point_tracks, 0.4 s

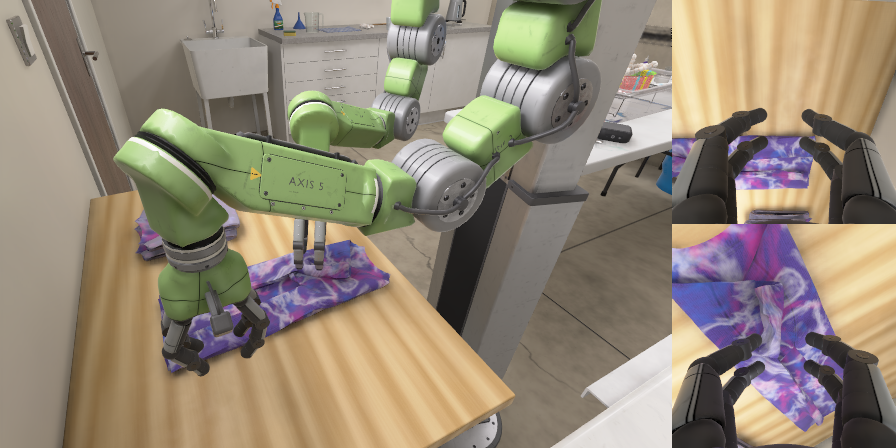R -49 60 708, -4 93 37, -1 37 -93, 48, tips 18 -32 147, 18 32 147, -18 32 147, -18 -32 147. L -146 155 465, -2 83 56, -89 24 -38, 38, tips 19 27 147, 18 -27 147, -18 -27 147, -18 27 147. Base. Camera 518, 1 -82 -57
0: (310.7, 194.4, 0.664)
1: (311.0, 246.4, 0.740)
2: (308.2, 262.0, 0.677)
3: (0.018, -0.032, 0.147)
4: (0.018, 0.032, 0.147)
5: (-0.018, 0.032, 0.147)
6: (-0.018, -0.032, 0.147)
10: (203.0, 274.5, 0.398)
11: (196.7, 353.6, 0.454)
12: (242.9, 336.7, 0.477)
13: (0.019, 0.027, 0.147)
14: (0.018, -0.027, 0.147)
15: (-0.018, -0.027, 0.147)
16: (-0.018, 0.027, 0.147)
base: (0.000, 0.000, 0.000)

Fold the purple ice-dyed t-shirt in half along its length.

0: (296.7, 195.8, 0.661)
1: (297.3, 247.7, 0.737)
2: (292.3, 263.5, 0.674)
10: (201.2, 276.7, 0.392)
11: (195.1, 356.6, 0.448)
12: (241.8, 339.4, 0.471)
